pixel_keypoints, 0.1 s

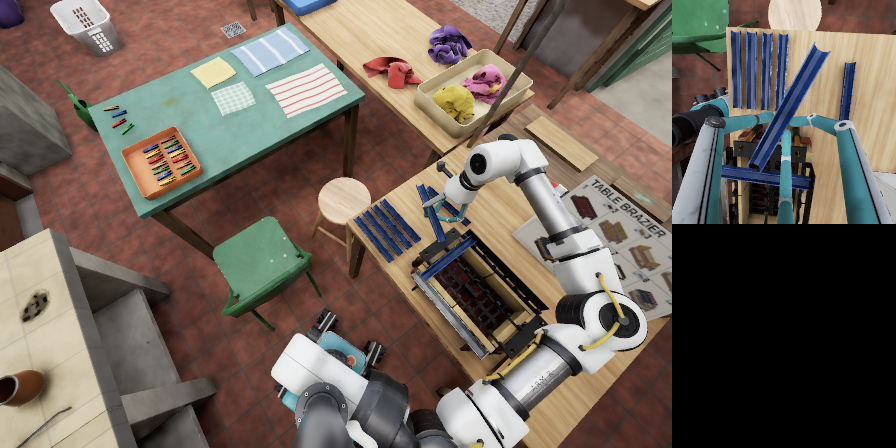R 312 -31 881, -11 37 92, 98 -11 16, 23, tips 0 -24 199, 10 10 197, -11 11 197. Base. Camera 973, 0 -41 -91

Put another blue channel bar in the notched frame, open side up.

R627488434603506450612510443t500514496i494492497m507492497 B500500500
